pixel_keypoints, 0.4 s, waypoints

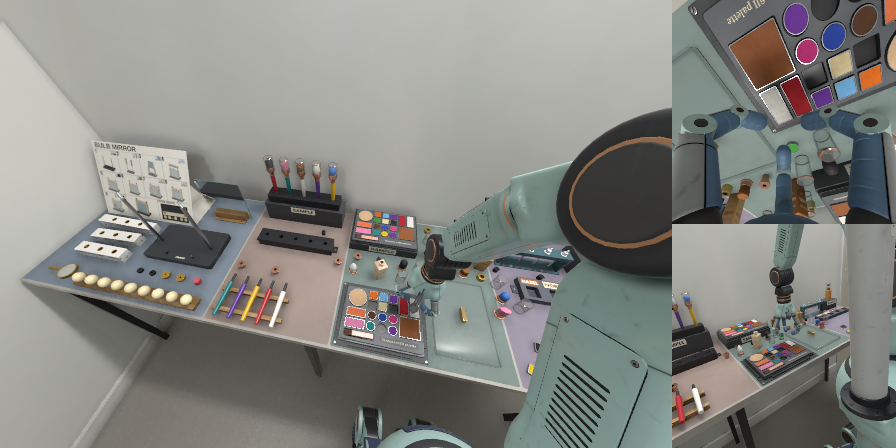R 239 223 669, 0 66 75, -38 -70 61, 41, tips 0 -29 133, 25 14 132, -25 14 132. Base. Camera 713, 0 -66 -75

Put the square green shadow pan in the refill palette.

R653602445639647444625611460t500499500i500500500m500500500 B500500500
